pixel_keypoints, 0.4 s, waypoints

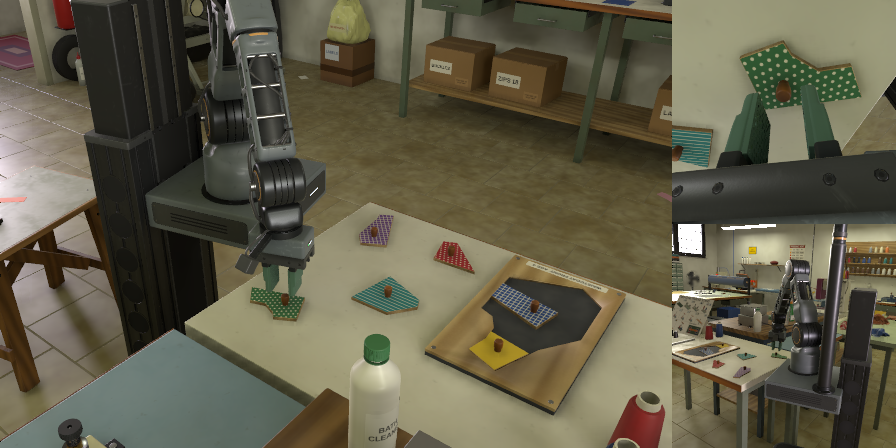R -89 99 1081, 0 87 49, -96 -15 25, 30. Base. Camera 677, 1 -87 -50

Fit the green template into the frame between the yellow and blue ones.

R445517515462610515435603514 B500500500
